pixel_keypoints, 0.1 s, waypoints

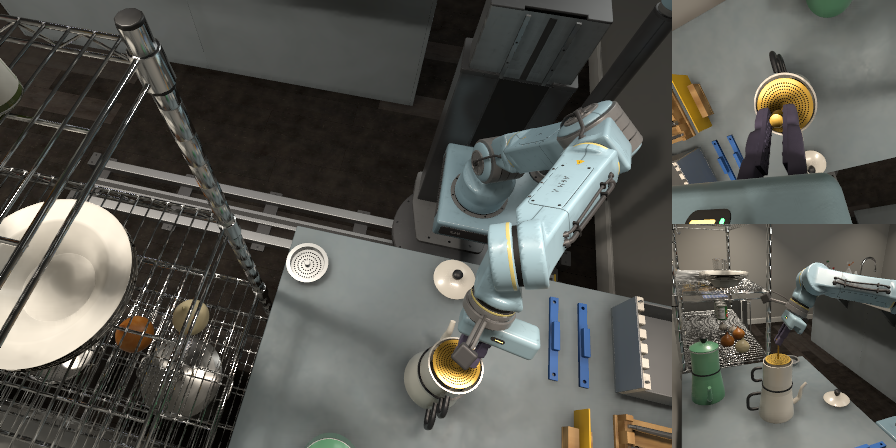R 190 195 647, -19 81 56, -92 -35 18, 12. Camera 918, 0 -45 -89

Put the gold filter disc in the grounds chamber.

R656610513630699513618691509
